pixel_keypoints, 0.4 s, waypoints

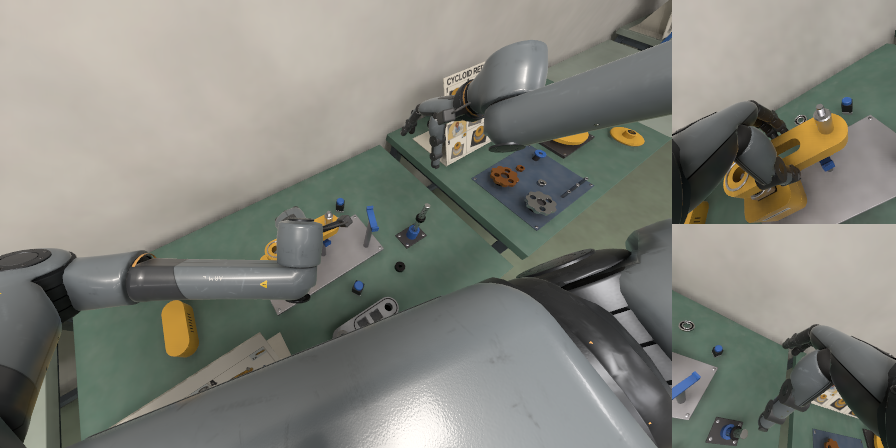R 196 -181 548, 0 53 85, -34 -80 49, 96, tips 17 -13 122, 29 106 123, 6 107 125, -13 40 67. L -78 27 611, 12 44 89, 55 72 -43, 49, tips 16 -13 124, 26 -79 125, 6 -79 125, -14 -43 56. Base. Camera 713, 0 -52 -85

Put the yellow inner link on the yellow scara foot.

R603304499t500500500r500500500 L455485514474529517464506506t506455485i499522495m500523493r500500500 B500500500
